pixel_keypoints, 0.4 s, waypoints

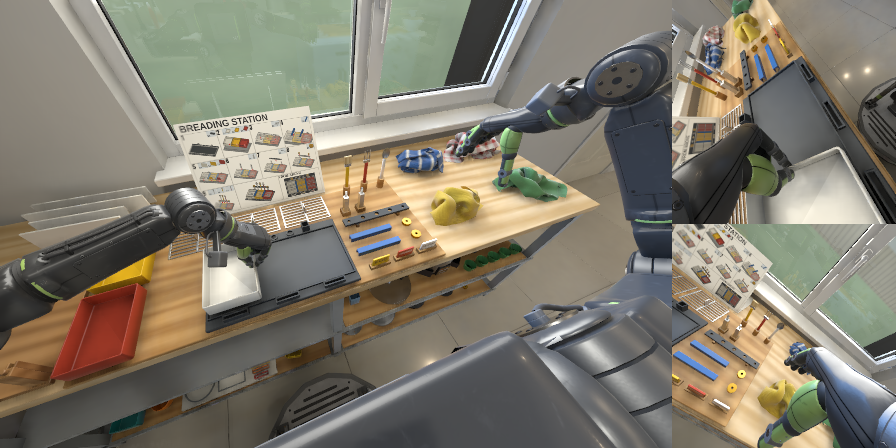R 311 -126 480, 0 66 75, -35 -70 62, 96, tips 15 -12 123, 21 106 124, 4 106 125, -13 107 122, -28 104 102. L -208 100 574, -24 70 68, -83 22 -52, 0, tips 15 -40 124, 17 -51 125, 6 -45 63, -10 -43 56, -22 -42 51. Base. Camera 1370, 0 -66 -75

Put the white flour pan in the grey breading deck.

R676323500 L419513513415561511423557510t508462478i507531481m500500500r500501500l500500500 B500500500
